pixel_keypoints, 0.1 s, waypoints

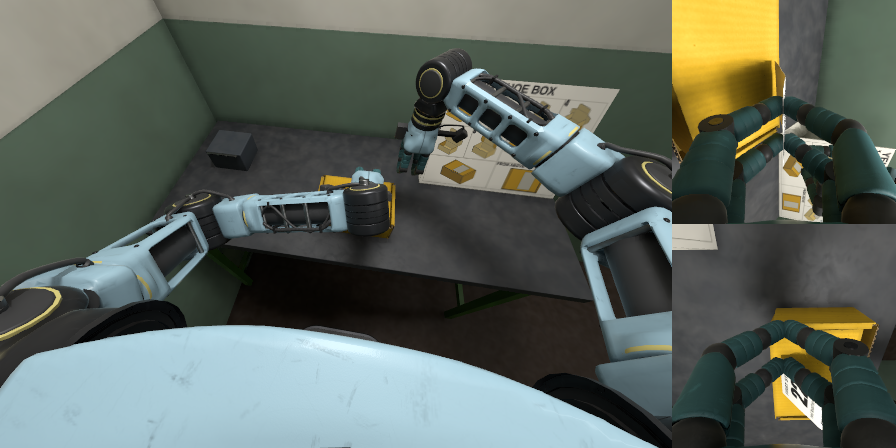R 183 -142 574, 0 50 87, -16 86 -49, 0, tips 18 -5 130, 19 5 130, -19 4 130, -19 -6 129. L 72 -97 546, 12 -34 93, 10 -93 -35, 0, tips 18 5 130, 19 -6 130, -19 -5 130, -19 5 130. Base. Camera 586, 0 -50 -87

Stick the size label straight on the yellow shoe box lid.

R584356500569412500569420500t500517490i500473482m500474483r500525484 L528462524528439520527450519t500484491i500527482m500526482r500473481 B500500500
